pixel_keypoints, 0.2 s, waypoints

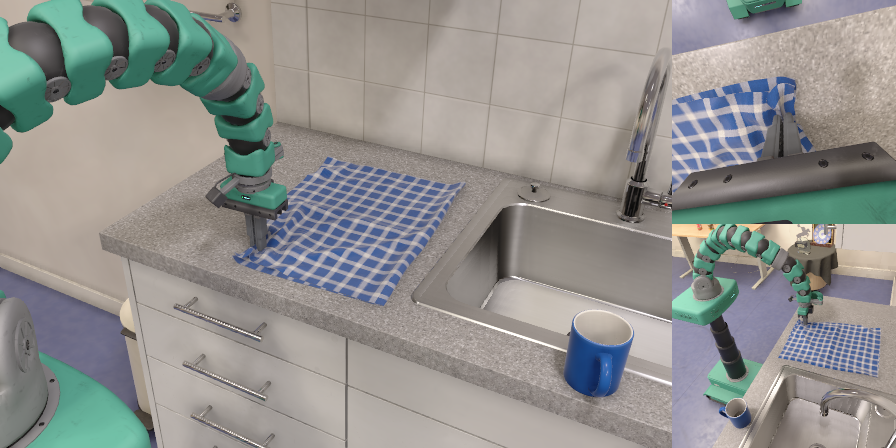R -142 34 1303, 2 85 53, -89 -22 39, 2. Camera 713, -1 -86 -51

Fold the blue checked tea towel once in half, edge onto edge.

R417443501428531500416526501
